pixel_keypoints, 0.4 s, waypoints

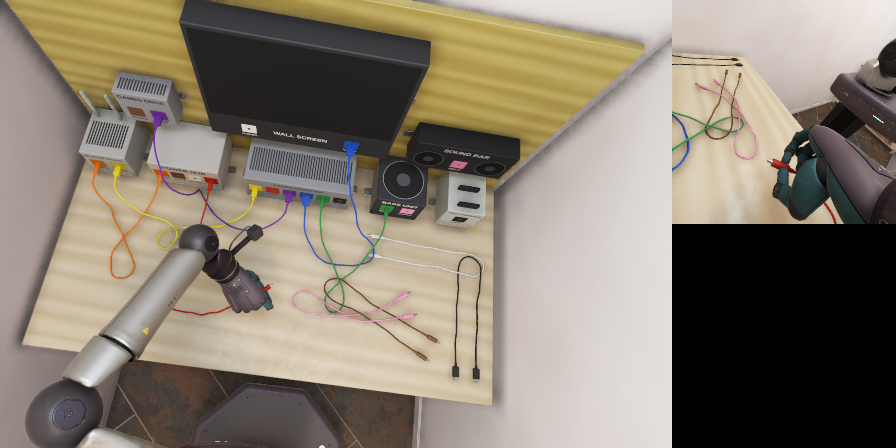R -172 160 1045, 14 16 98, 49 85 -21, 0, tips 18 36 106, 20 56 107, 6 45 62, -10 43 56, -22 42 51. Base. Camera 1158, 11 -31 -94

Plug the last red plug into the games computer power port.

R415560531425554528431562531t501507497i501493496m500500500r500500500l501500500
